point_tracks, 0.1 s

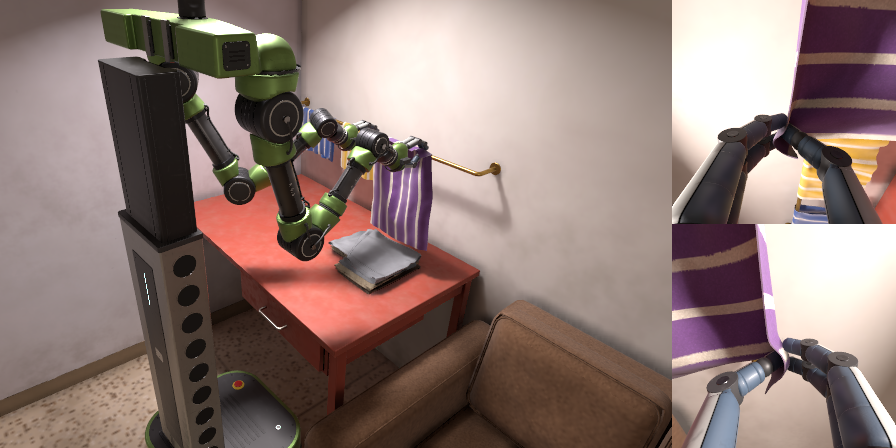R 277 -240 1485, 77 -30 56, 1 -87 -49, 0, tips 0 -5 141, 12 7 145, -12 7 144. L 132 -328 1639, 77 -30 56, -2 87 49, 0, tips 0 3 146, 12 -4 147, -12 -4 147. Base. Camera 1747, 4 -88 -47
0: (394.8, 156.8, 1.419)
1: (420.7, 151.4, 1.490)
2: (421.3, 145.5, 1.480)
3: (0.000, -0.005, 0.141)
4: (0.012, 0.007, 0.145)
5: (-0.012, 0.007, 0.144)
10: (346.3, 137.1, 1.572)
11: (371.9, 133.4, 1.644)
12: (372.2, 127.9, 1.635)
13: (0.000, 0.003, 0.146)
14: (0.012, -0.004, 0.147)
15: (-0.012, -0.004, 0.147)
base: (0.000, 0.000, 0.000)

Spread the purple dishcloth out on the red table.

0: (393.6, 156.1, 1.420)
1: (419.5, 150.8, 1.492)
2: (420.1, 144.9, 1.482)
3: (0.000, 0.010, 0.133)
4: (0.012, -0.007, 0.139)
5: (-0.012, -0.005, 0.139)
10: (345.1, 136.5, 1.575)
11: (370.6, 132.7, 1.647)
12: (371.0, 127.3, 1.637)
13: (0.000, -0.022, 0.130)
14: (0.012, 0.016, 0.136)
15: (-0.012, 0.015, 0.136)
base: (-0.003, 0.038, -0.003)
